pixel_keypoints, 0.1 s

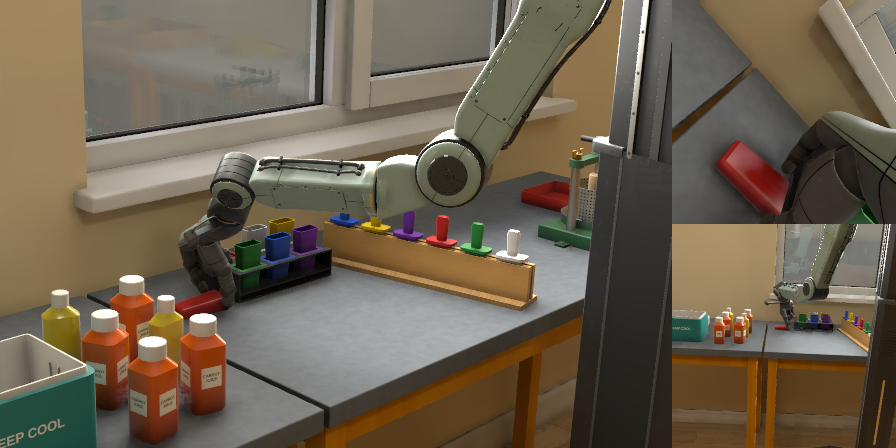R -207 114 1909, 17 88 44, -65 -24 72, 35, tips 20 19 149, 20 93 150, 7 52 89, -13 48 80. Base. Camera 702, 3 -96 -29

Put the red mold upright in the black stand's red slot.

R364515502386613503370600500t500504500i500494500m500500500r500500500 B500500500
